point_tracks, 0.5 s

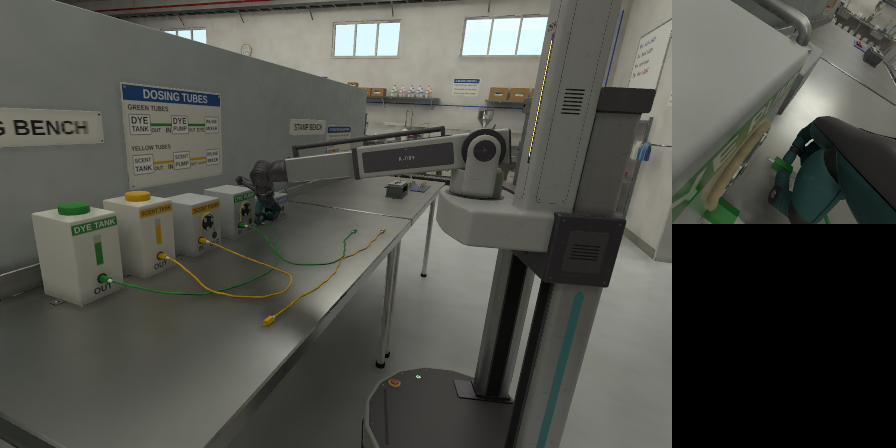R -281 5 1391, -28 94 18, 32 -9 94, 0, tips 18 36 104, 19 60 105, 7 32 69, -7 28 63, -17 31 56. Base. Camera 443, 6 -96 -27
0: (267.5, 193.4, 1.369)
1: (258.1, 224.5, 1.381)
2: (260.8, 224.0, 1.400)
3: (0.018, 0.036, 0.104)
4: (0.019, 0.060, 0.105)
5: (0.007, 0.032, 0.069)
6: (-0.007, 0.028, 0.063)
7: (-0.017, 0.031, 0.056)
base: (0.000, 0.000, 0.000)

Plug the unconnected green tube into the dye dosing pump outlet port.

0: (262.7, 192.6, 1.376)
1: (253.3, 223.6, 1.389)
2: (256.1, 223.1, 1.408)
3: (0.018, 0.044, 0.097)
4: (0.020, 0.052, 0.101)
6: (-0.008, 0.029, 0.063)
7: (-0.016, 0.031, 0.057)
